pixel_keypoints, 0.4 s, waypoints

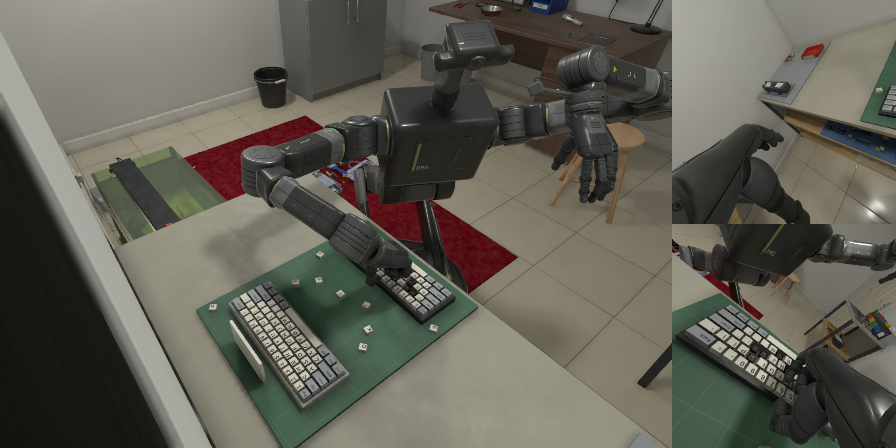R 109 123 949, 2 76 65, 79 -41 45, 14, tips 18 27 107, 17 67 108, 7 44 74, -10 40 66, -22 39 60. L 491 -91 877, 2 76 65, -13 -64 76, 96, tips 15 12 123, 21 -106 124, 4 -106 125, -13 -107 122, -28 -104 102. Base. Camera 754, -2 -76 -65

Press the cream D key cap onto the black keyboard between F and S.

R503536486498599488508589486t500503499i500497500m500500500r500500500l500500499 L754356500717412500748458500 B500500500
